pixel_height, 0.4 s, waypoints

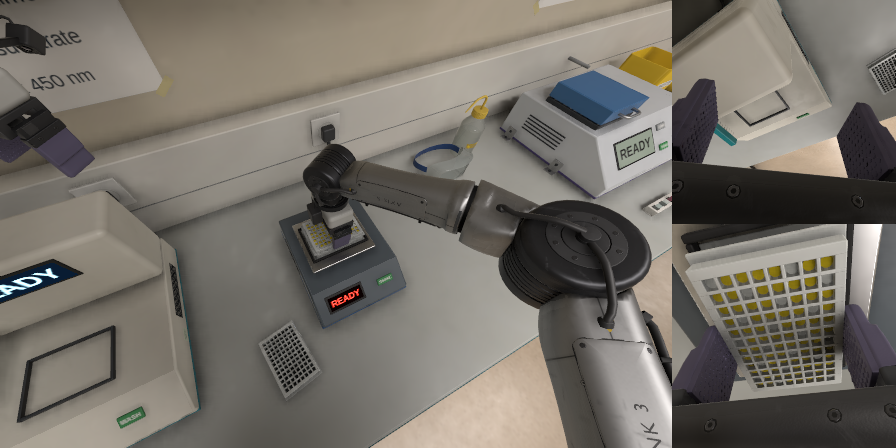R -9 489 315, 0 100 1, 43 0 -90, 81. L -388 229 262, 0 100 0, 96 0 -26, 94. Base. Camera 609, 0 84 55, 100 0 0

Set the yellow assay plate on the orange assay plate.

R331227115500501500513 L041153380 B500500500
